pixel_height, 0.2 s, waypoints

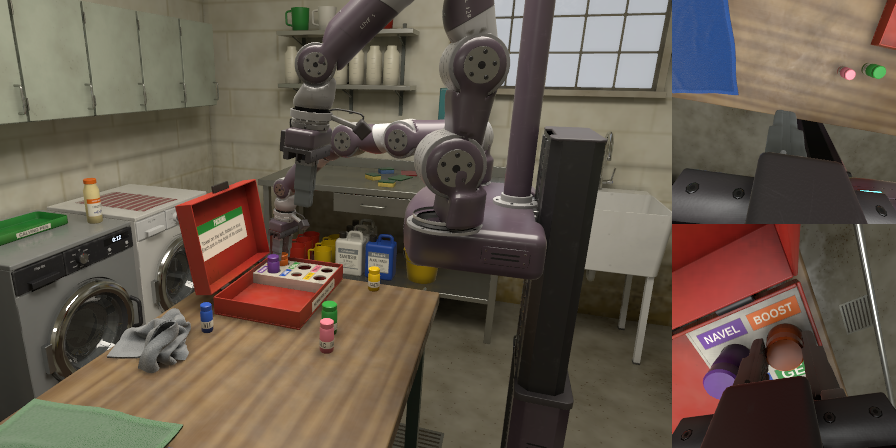R -168 550 1469, -10 99 6, 51 0 86, 36. L -54 205 825, -10 100 2, 32 1 95, 0. Base. Camera 623, 0 29 96, 100 -1 0

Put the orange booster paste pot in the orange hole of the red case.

R281253074499499500511 L302198418500500500501 B501500500
